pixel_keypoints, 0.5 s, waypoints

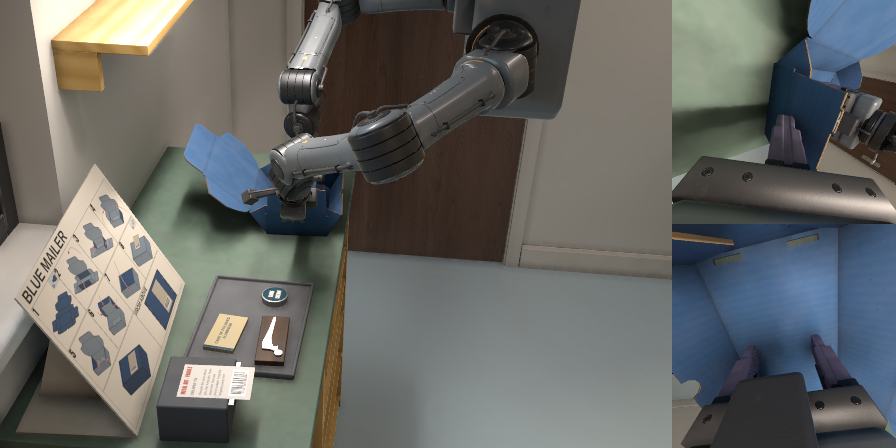R -80 -46 1972, -3 86 52, -100 -5 2, 70. L -84 -26 1808, 0 29 96, 5 -96 29, 0. Base. Camera 993, 3 -86 -51

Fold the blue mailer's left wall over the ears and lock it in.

R466400500486470500445468500 L457498486460509488459524488 B500500500
